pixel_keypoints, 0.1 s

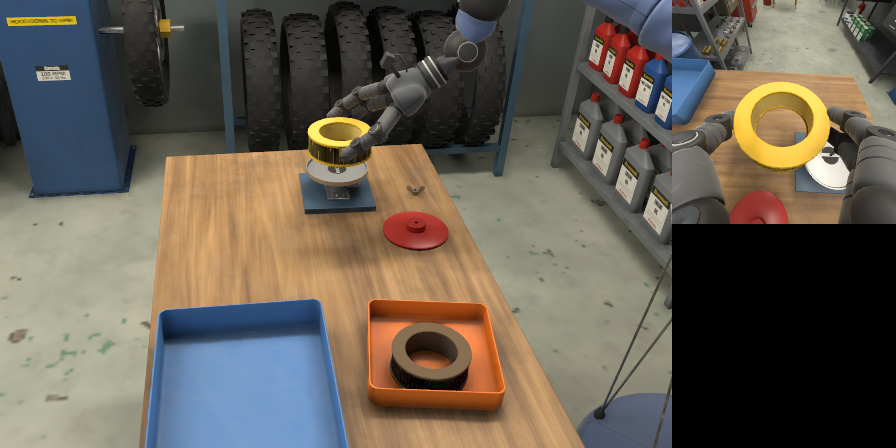R 18 -170 1311, -81 54 23, -13 -56 82, 114, tips 0 -71 177, 15 65 178, -15 65 178. Camera 805, 3 -82 -56

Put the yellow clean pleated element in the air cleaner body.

R559292531511366540505325529t500514501i500489501m500489501
